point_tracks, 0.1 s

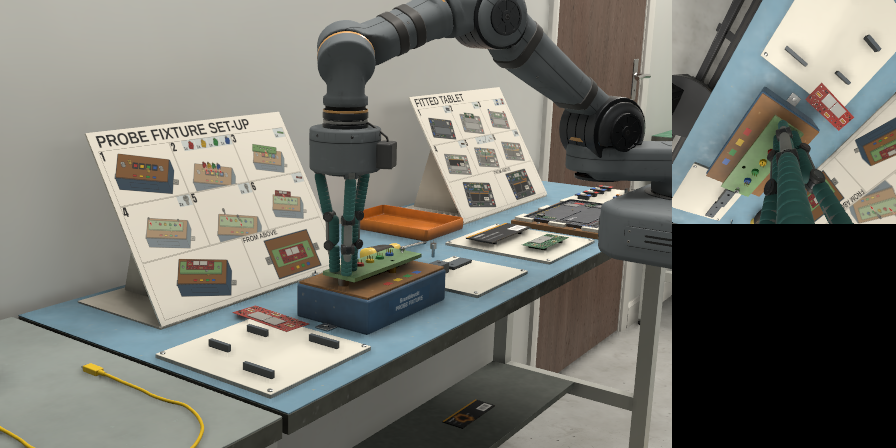R 12 58 1265, -1 97 23, -75 15 -64, 14. Base. Camera 429, 1 -97 -23
0: (343.9, 181.2, 1.237)
1: (352.0, 261.2, 1.275)
2: (334.5, 265.3, 1.254)
base: (0.000, 0.000, 0.000)

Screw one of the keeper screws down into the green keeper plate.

0: (343.9, 181.2, 1.237)
1: (348.5, 262.0, 1.271)
2: (338.1, 264.5, 1.258)
